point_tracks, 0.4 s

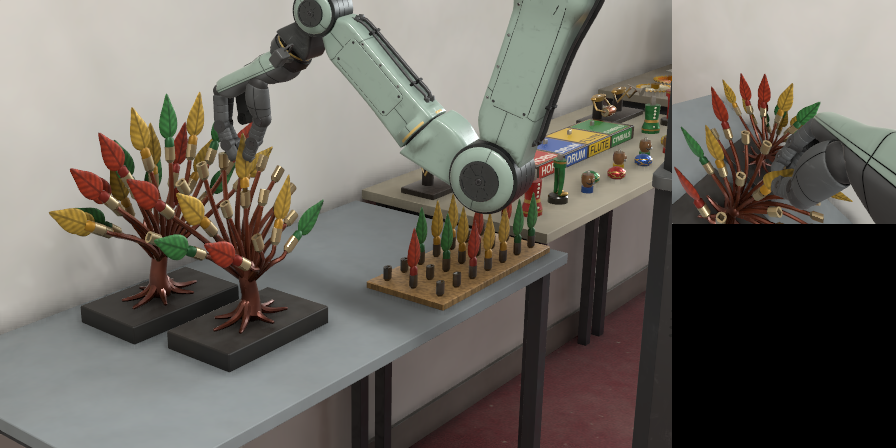R -145 -117 1746, -5 94 34, -86 -21 46, 0, tips 20 45 148, 31 65 150, 8 63 150, -14 52 68. Camera 780, -1 -94 -33
0: (243.1, 72.5, 1.705)
1: (247.1, 149.4, 1.741)
2: (236.3, 147.1, 1.751)
3: (0.020, 0.045, 0.148)
4: (0.031, 0.065, 0.150)
5: (0.008, 0.063, 0.150)
6: (-0.014, 0.052, 0.068)

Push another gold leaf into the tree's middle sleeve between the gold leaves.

0: (243.2, 78.3, 1.708)
1: (247.0, 155.0, 1.744)
2: (236.4, 152.6, 1.754)
3: (0.020, 0.052, 0.146)
4: (0.030, 0.062, 0.149)
5: (0.008, 0.060, 0.148)
